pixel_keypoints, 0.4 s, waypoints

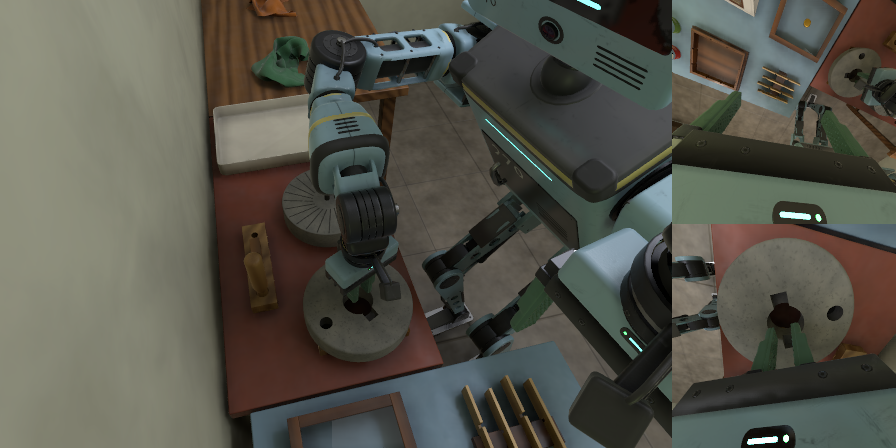R 41 116 736, 0 62 79, -79 49 -38, 20. L 184 121 316, 1 61 79, -42 -72 56, 110. Base. Camera 751, -1 -61 -79

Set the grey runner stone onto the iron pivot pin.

R524546516530593514513612514 L843633500 B500500500
